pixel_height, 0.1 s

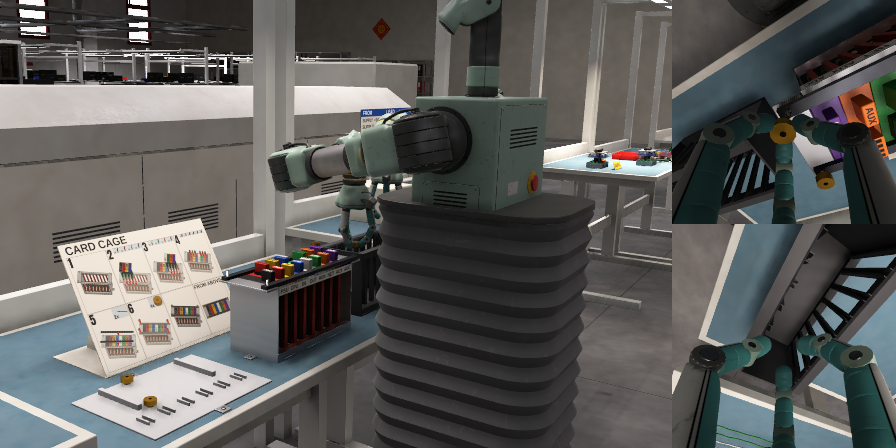R 148 377 2039, -1 100 0, -82 -1 57, 30, tips 0 -23 147, 20 12 146, -20 11 147. L 53 408 1804, 1 100 1, -54 1 -84, 19, tips 0 18 146, 16 -9 146, -15 -8 146. Base. Camera 627, 0 20 98, 100 -2 0

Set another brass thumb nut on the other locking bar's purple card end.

R384213250500500500501i499500500m500500500 L352241218500500500486t500489495i484509492m515507492 B500500500
